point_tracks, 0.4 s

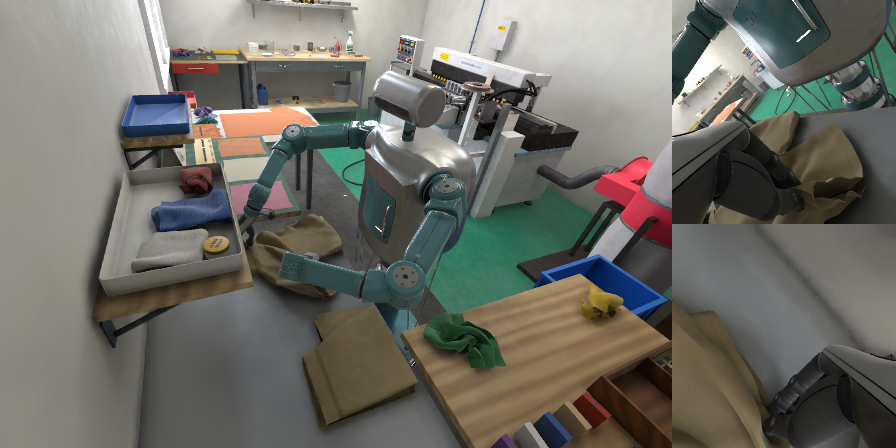R -351 84 1256, 5 75 65, -84 38 -37, 0, tips 15 36 125, 21 49 125, 3 46 124. L -80 175 1030, -4 69 72, -21 70 -69, 0, tips 15 -36 126, 21 -48 125, 5 -48 126. Base. Camera 860, 7 -80 -59
0: (238.2, 221.1, 1.178)
1: (248.3, 243.2, 1.260)
2: (243.5, 245.3, 1.252)
3: (0.015, 0.036, 0.125)
4: (0.021, 0.049, 0.125)
5: (0.003, 0.046, 0.124)
10: (309.6, 253.9, 0.944)
11: (309.3, 279.7, 1.023)
12: (311.0, 274.6, 1.037)
13: (0.015, -0.036, 0.126)
14: (0.021, -0.048, 0.125)
15: (0.005, -0.048, 0.126)
base: (0.000, 0.000, 0.000)

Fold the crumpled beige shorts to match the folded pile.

0: (238.2, 221.3, 1.178)
1: (248.3, 243.4, 1.260)
2: (243.5, 245.4, 1.253)
3: (0.019, 0.069, 0.109)
4: (0.018, 0.027, 0.114)
5: (0.005, 0.039, 0.119)
10: (312.4, 230.8, 0.953)
11: (311.7, 257.8, 1.033)
12: (312.9, 253.0, 1.047)
13: (0.020, -0.073, 0.107)
14: (0.018, -0.026, 0.113)
15: (0.005, -0.035, 0.119)
